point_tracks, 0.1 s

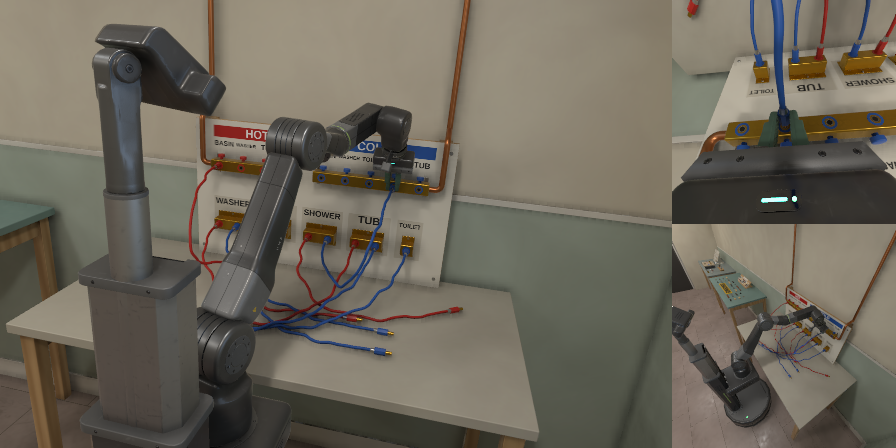R 166 -112 1492, 5 67 74, -97 -14 19, 16. Base. Camera 1531, 6 -94 -34
0: (393.1, 153.0, 1.404)
1: (397.7, 185.4, 1.489)
2: (385.6, 183.9, 1.496)
base: (0.000, 0.000, 0.000)

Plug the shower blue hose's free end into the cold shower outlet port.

0: (393.3, 152.2, 1.409)
1: (395.3, 184.2, 1.496)
2: (388.5, 183.4, 1.499)
